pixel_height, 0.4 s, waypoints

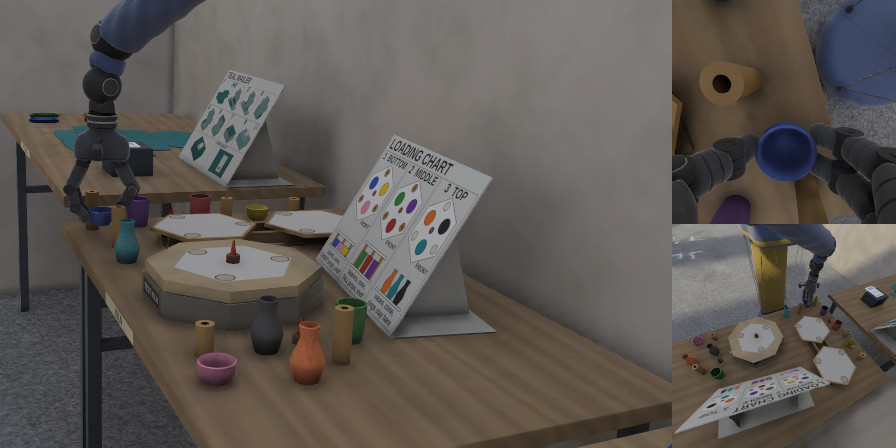R -463 447 1715, -1 100 0, -100 -1 -9, 42, tips 0 -33 176, 15 32 177, -15 32 178. Base. Camera 507, 2 25 97, 100 -7 0

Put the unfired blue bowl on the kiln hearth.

R116176141500500500485t500510497i500491498m500491498 B500500500
